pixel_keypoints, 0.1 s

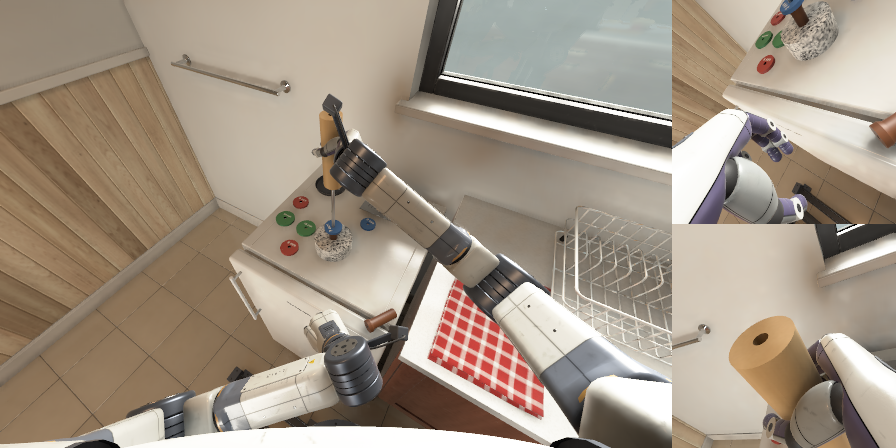R -27 -180 624, -65 -10 75, 66 -55 50, 16, tips 15 22 124, 22 53 126, 4 52 124, -12 59 121, -28 90 109. L -7 264 608, 0 65 76, 44 68 -58, 44, tips 15 -17 124, 24 -76 125, 6 -76 125, -10 -40 66, -21 -39 60. Base. Head 0 49. Camera 715, 0 -65 -76

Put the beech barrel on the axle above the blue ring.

R524393538485402537490397525t502514498i498488496m500500501r500499500l500500500 L496642500502693497489650503t500499500i500500500m500500500r500500500l501500500 B500500500
